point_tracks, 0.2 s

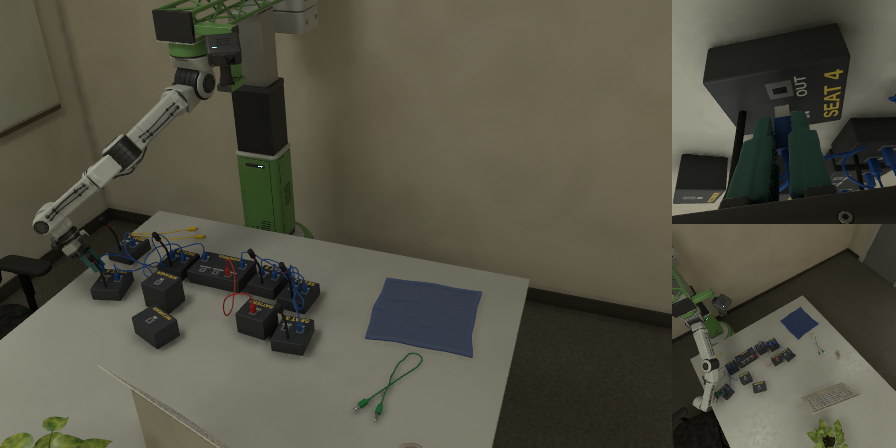R -797 141 2176, 55 75 37, 12 -51 85, 14. Base. Camera 1314, -3 -86 -51
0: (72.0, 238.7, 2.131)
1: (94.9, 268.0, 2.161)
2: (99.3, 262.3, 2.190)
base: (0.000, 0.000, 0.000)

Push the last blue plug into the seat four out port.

0: (71.9, 240.6, 2.134)
1: (96.1, 268.4, 2.171)
2: (98.6, 264.9, 2.188)
